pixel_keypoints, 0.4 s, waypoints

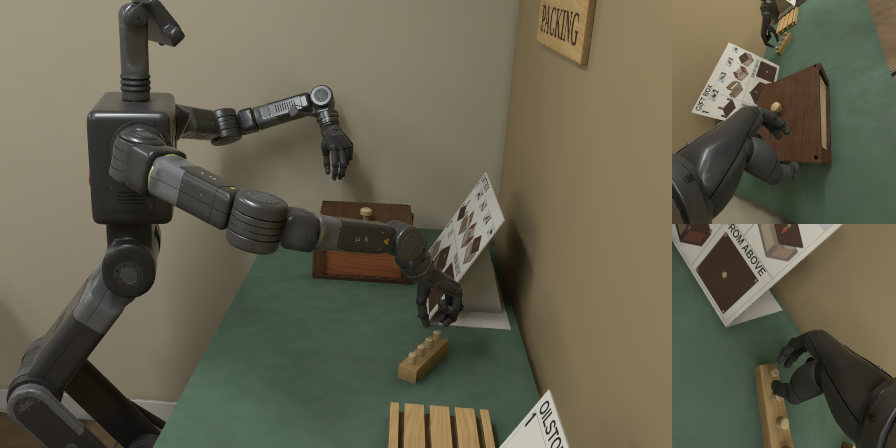R 209 202 1570, -4 95 32, 92 -9 37, 27, tips 15 26 124, 24 68 125, 6 68 125, -10 40 66, -22 39 60. L -10 -149 2173, -1 94 33, -43 -30 85, 46, tips 15 -16 124, 24 -77 125, 6 -78 125, -10 -40 66, -21 -40 59. Base. Camera 766, 3 -95 -32

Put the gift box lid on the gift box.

R603567501587648500610642501t500500499i499500500m500500501r500500501l500500500 L527387448521446447531454450t500500500i500500500m500500499r500500500l499500499 B500500500
